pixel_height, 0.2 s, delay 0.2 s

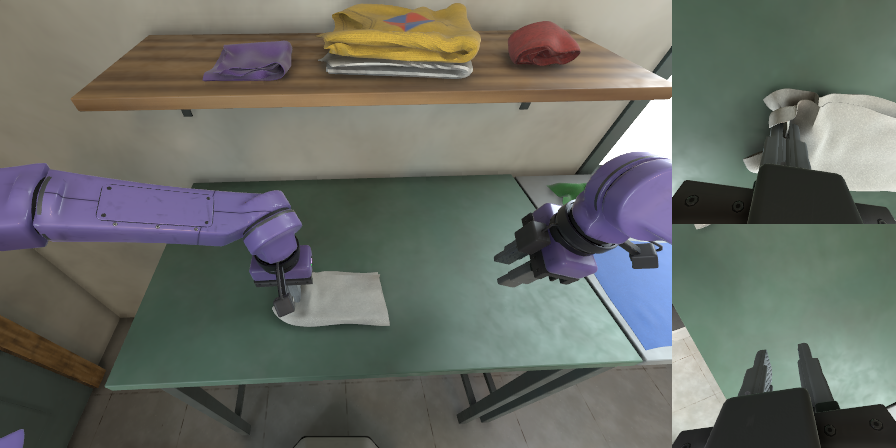R 282 406 267, -18 96 20, 14 -18 97, 30. L -82 505 278, 6 100 3, 100 -6 3, 4. Base. Head 0 48. Camera 518, 0 74 67, 100 0 0

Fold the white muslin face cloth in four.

R507268112 L293287033504500502496 B500500500
